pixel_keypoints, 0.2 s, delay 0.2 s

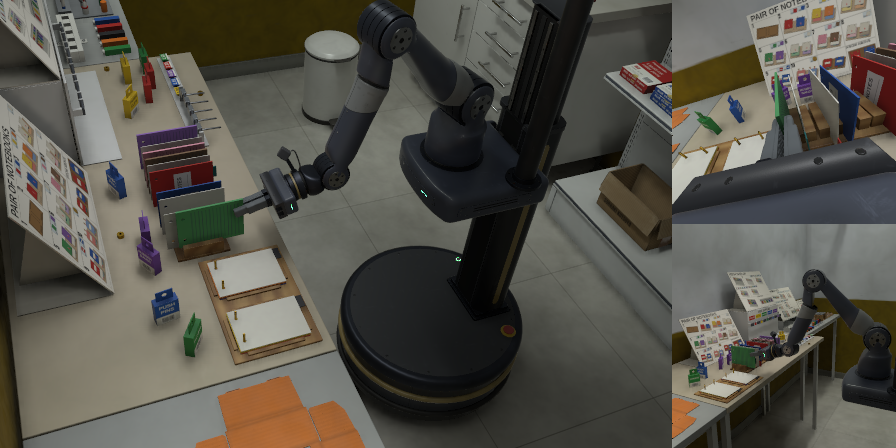R -214 -32 1594, -91 39 -14, -38 -65 66, 4. Base. Camera 1182, 7 -73 -68

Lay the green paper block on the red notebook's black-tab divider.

R465423485416459484414453482 B500500500
